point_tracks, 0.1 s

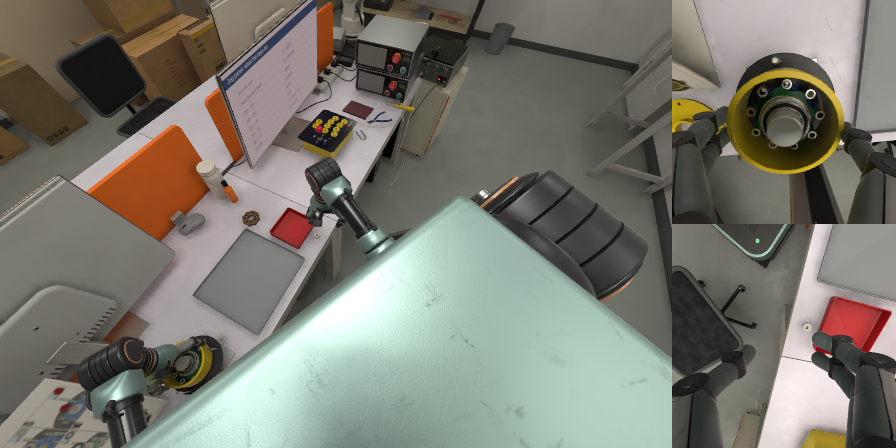R -30 -5 795, 0 49 87, -98 -17 10, 58, tips 0 -38 145, 12 37 146, -12 37 147. L -415 377 649, -1 50 86, 61 -69 41, 107, tips 0 64 145, 12 -60 147, -12 -60 147. Base. Camera 886, 0 -49 -87
0: (324.4, 200.8, 0.690)
1: (337.3, 223.5, 0.791)
2: (314.4, 219.5, 0.798)
3: (0.000, -0.038, 0.145)
4: (0.012, 0.037, 0.146)
5: (-0.012, 0.037, 0.147)
10: (152.5, 362.4, 0.545)
11: (200.9, 341.8, 0.675)
12: (160.3, 385.1, 0.623)
13: (0.000, 0.064, 0.145)
14: (0.012, -0.060, 0.147)
15: (-0.012, -0.060, 0.147)
base: (0.000, 0.000, 0.000)

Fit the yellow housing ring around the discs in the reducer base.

0: (324.4, 200.8, 0.690)
1: (337.4, 223.5, 0.791)
2: (314.3, 219.5, 0.798)
4: (0.012, 0.037, 0.147)
10: (154.1, 362.6, 0.549)
11: (199.7, 344.4, 0.676)
12: (164.1, 382.3, 0.630)
13: (0.000, 0.046, 0.147)
14: (0.012, -0.047, 0.148)
15: (-0.012, -0.047, 0.148)
